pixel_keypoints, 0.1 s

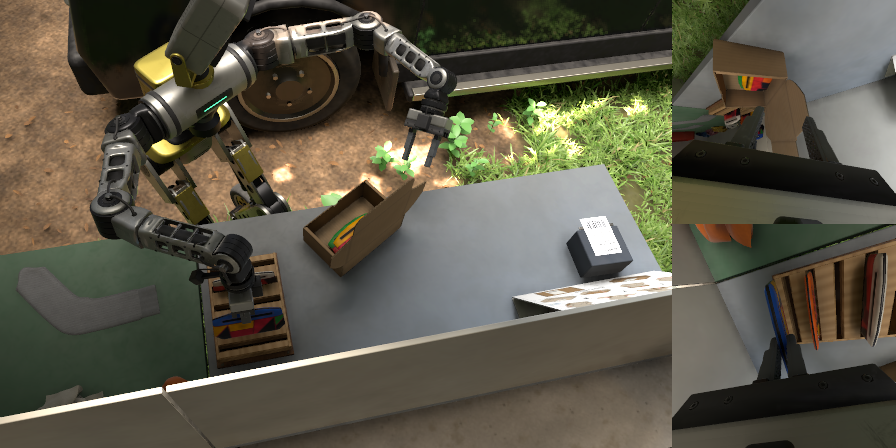R -199 201 1235, 0 69 73, -20 -71 67, 9. L 212 -170 1470, -29 94 16, 81 33 -49, 55. Base. Camera 2146, 5 -50 -87

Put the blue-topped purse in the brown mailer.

R403583500410639502409628497 L594336500 B500500500
